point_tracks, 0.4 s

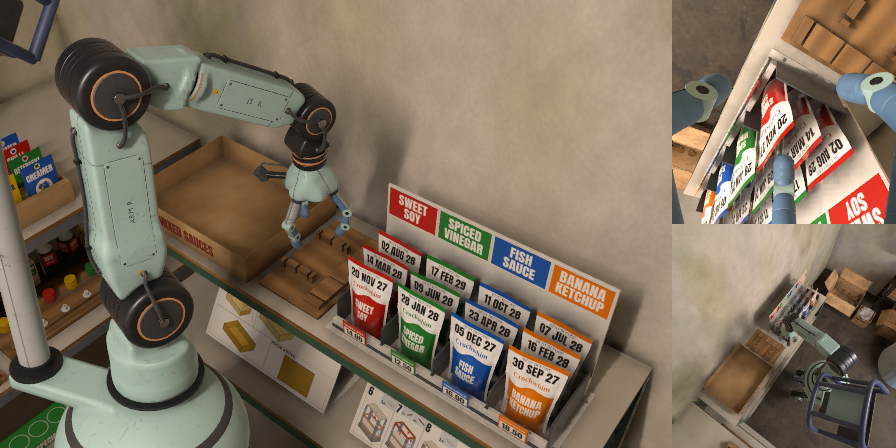R -41 5 1384, 3 76 65, 63 -52 58, 80, tips 0 -48 146, 42 24 147, -41 24 147. Base. Camera 1146, -1 -77 -64
0: (309.9, 174.1, 1.305)
1: (295.1, 240.2, 1.355)
2: (330.1, 211.9, 1.413)
3: (0.000, -0.048, 0.146)
4: (0.042, 0.024, 0.147)
5: (-0.041, 0.024, 0.147)
base: (0.000, 0.000, 0.000)

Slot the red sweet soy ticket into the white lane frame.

0: (303.8, 161.4, 1.305)
1: (288.0, 228.1, 1.352)
2: (323.6, 201.0, 1.412)
5: (-0.042, 0.024, 0.147)
